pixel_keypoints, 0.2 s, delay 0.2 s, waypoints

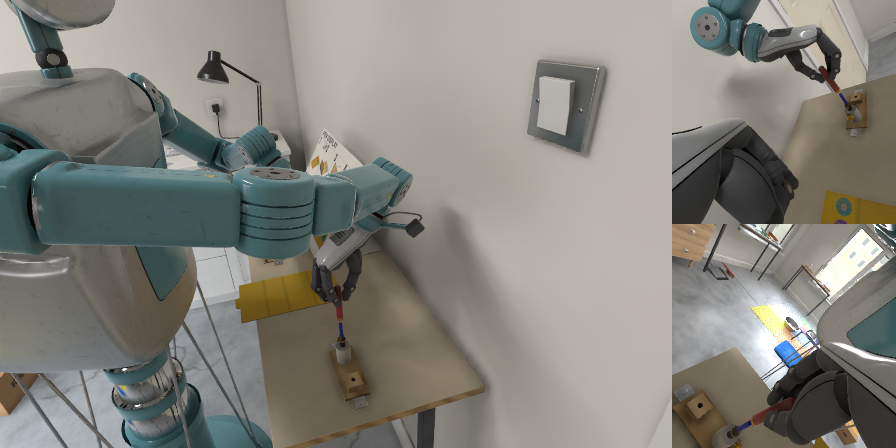R 4 130 711, 2 89 45, -89 22 -39, 5, tips 16 34 124, 24 53 125, 6 56 125. L -63 16 892, 15 89 43, -87 -9 48, 0, tips 21 -44 80, 17 -48 124, 6 -44 74. Base. Camera 1353, -8 -88 -47

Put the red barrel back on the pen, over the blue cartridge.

R498535502506615506496620510t501506498i499497499m500497498 L461435499468508499475510499t500500500i500500500m500500500 B500500500
